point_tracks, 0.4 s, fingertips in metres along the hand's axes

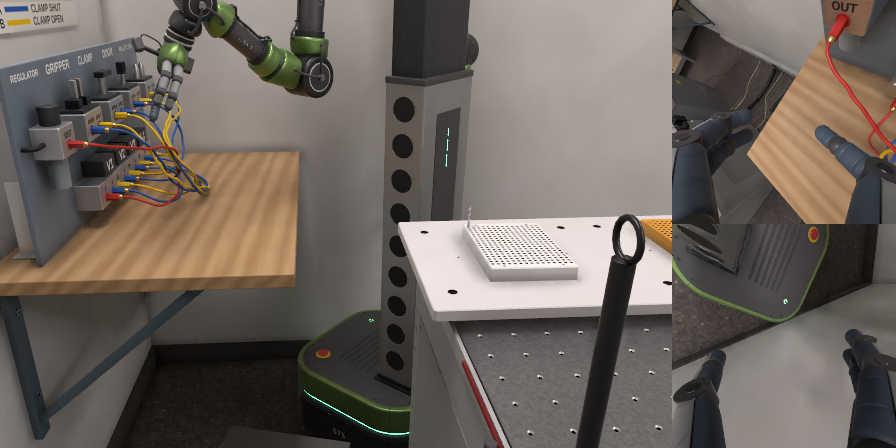R 290 18 1897, -38 81 44, -91 -41 -3, 126, tips 0 -75 146, 12 74 147, -12 74 147. L -359 -232 1153, -17 95 -27, -50 15 85, 66, tips 0 42 141, 12 -41 143, -12 -41 143. Base. Camera 1346, -1 -93 -37
0: (438.6, 198.5, 1.844)
1: (441.9, 237.4, 1.900)
2: (402.2, 219.4, 1.895)
3 thumb: (0.000, -0.075, 0.146)
4 index: (0.012, 0.074, 0.147)
5 middle: (-0.012, 0.074, 0.147)
10: (172.1, 56.7, 1.185)
11: (152.8, 114.9, 1.189)
12: (162.7, 101.2, 1.116)
13 thumb: (0.000, 0.042, 0.141)
14 index: (0.012, -0.041, 0.143)
15 middle: (-0.012, -0.041, 0.143)
base: (0.000, 0.000, 0.000)

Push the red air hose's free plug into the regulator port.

done
